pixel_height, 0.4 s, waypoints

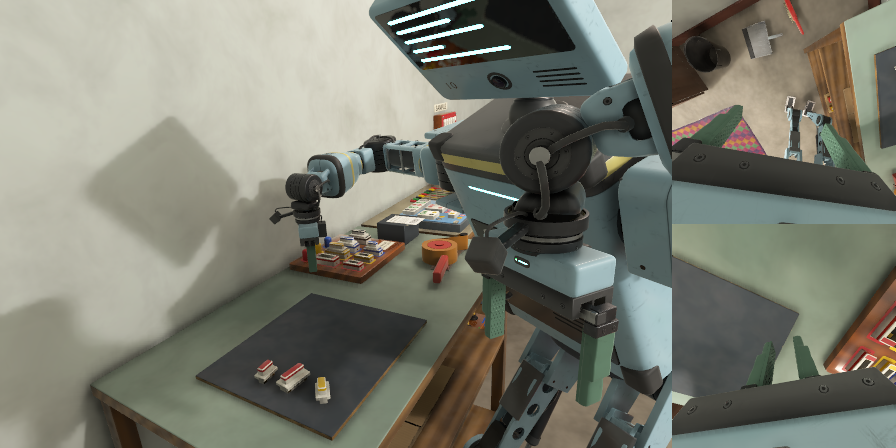R -99 431 1034, 0 100 0, -6 0 100, 27. L 179 272 370, 0 100 0, -36 0 93, 110. Base. Camera 539, -3 30 95, 100 9 0

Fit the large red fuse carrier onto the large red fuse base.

R303290108500464500500 L535353267 B500500500
